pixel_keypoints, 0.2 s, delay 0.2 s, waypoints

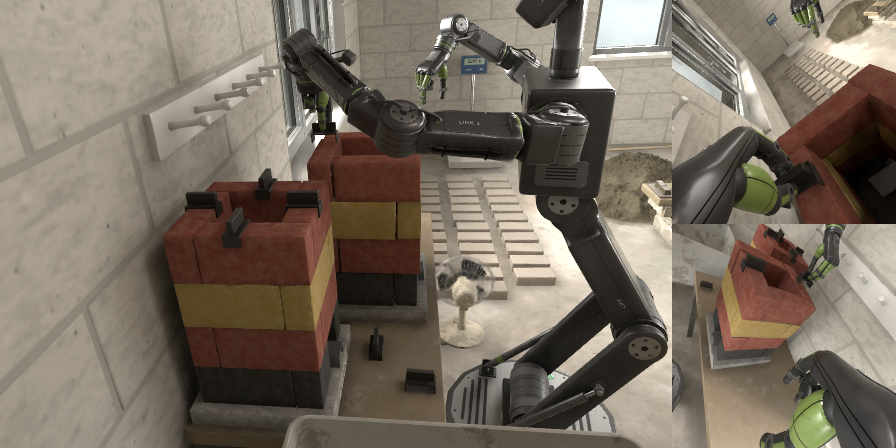R 298 -390 1541, 7 89 44, -79 32 -52, 44, tips 15 6 125, 15 87 125, 6 44 74, -10 40 66, -21 39 59. L -31 -248 1246, 7 89 44, -17 45 -88, 7, tips 15 -36 125, 23 -58 126, 7 -58 126, -10 -43 56, -22 -42 51. Base. Camera 813, -7 -89 -44

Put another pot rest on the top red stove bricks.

R596250500603306501587313498t500499500i500501500m500500500r500500500l500500500 L485284501488359503490355498t500484494i499508497m499508496r500501501l500500500 B500500500
